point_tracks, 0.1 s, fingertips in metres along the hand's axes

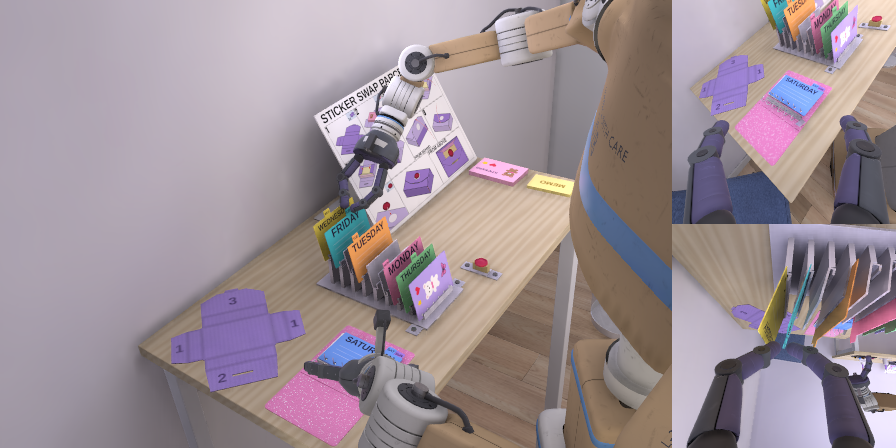R 29 -40 1294, -44 89 -13, 79 32 -52, 6, tips 0 -12 146, 0 11 146. L 37 207 965, -12 10 99, 99 5 12, 126, tips 0 75 146, 0 -74 147. Base. Camera 820, -10 -84 -54
0: (377.0, 147.6, 1.309)
1: (344.6, 200.3, 1.301)
2: (355.5, 204.4, 1.287)
3 thumb: (0.000, -0.012, 0.146)
4 index: (0.000, 0.011, 0.146)
10: (376.1, 378.5, 0.847)
11: (410.5, 368.9, 0.974)
12: (309.8, 366.1, 0.957)
13 thumb: (0.000, 0.075, 0.146)
14 index: (0.000, -0.074, 0.147)
base: (0.000, 0.000, 0.000)

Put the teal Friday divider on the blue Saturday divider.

0: (377.4, 150.4, 1.309)
1: (346.5, 203.9, 1.299)
2: (357.3, 207.5, 1.285)
10: (375.9, 378.6, 0.847)
11: (410.3, 369.0, 0.974)
12: (309.6, 366.3, 0.957)
